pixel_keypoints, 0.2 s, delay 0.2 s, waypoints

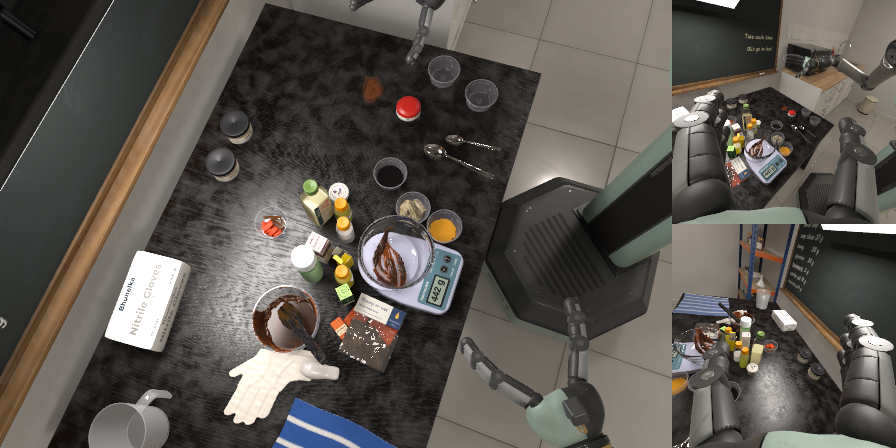R 93 -371 998, -70 71 0, -71 -70 -7, 126, tips 0 -75 145, 23 74 147, 0 74 147, -23 74 147. L 248 143 707, -34 -82 46, 92 -39 -3, 126, tips 0 76 145, 23 -74 147, 0 -74 147, -23 -74 147. Camera 1238, -9 -31 -95

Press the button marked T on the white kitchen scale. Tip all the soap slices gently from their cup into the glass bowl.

R576153485557259492508190496t500514500i500486500m500486500r500486500 L729741513720593546628658519
